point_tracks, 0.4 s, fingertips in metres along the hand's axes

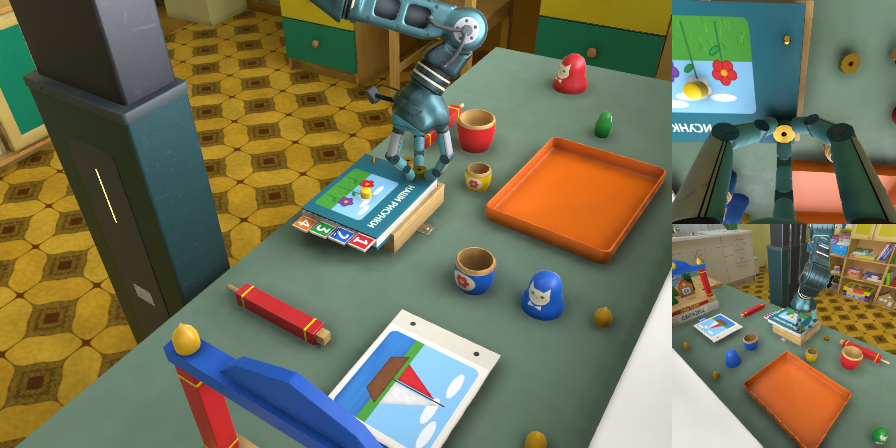R 143 -94 1052, 7 77 63, 91 -31 29, 19, tips 0 -17 151, 15 9 151, -16 9 151. Base. Camera 670, -7 -78 -63
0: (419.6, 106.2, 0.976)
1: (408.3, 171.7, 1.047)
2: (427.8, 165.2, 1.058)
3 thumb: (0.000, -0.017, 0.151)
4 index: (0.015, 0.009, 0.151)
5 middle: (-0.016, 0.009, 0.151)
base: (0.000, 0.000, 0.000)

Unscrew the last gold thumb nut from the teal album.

0: (418.7, 105.2, 0.977)
1: (416.7, 171.8, 1.043)
2: (418.1, 164.0, 1.061)
3 thumb: (0.000, 0.007, 0.138)
4 index: (-0.014, -0.008, 0.129)
5 middle: (0.013, -0.008, 0.129)
